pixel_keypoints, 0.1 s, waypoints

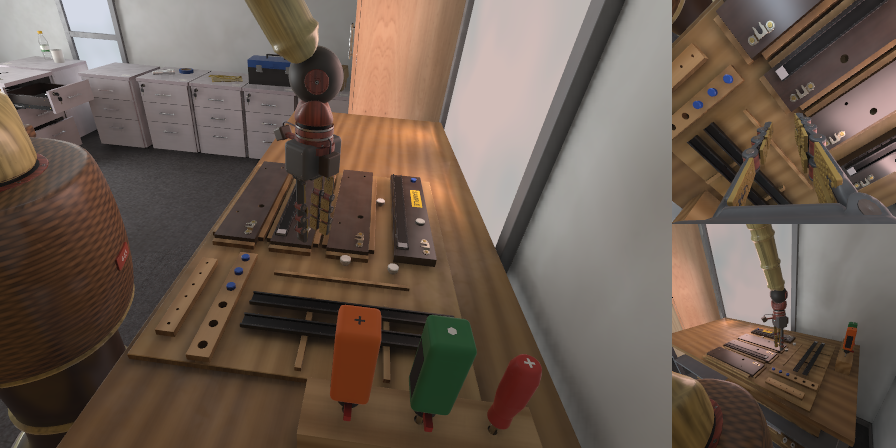R -48 5 698, -6 82 56, 64 -40 65, 35. Base. Camera 487, 6 -83 -55

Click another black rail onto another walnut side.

R489481330483589334490557358 B500500500
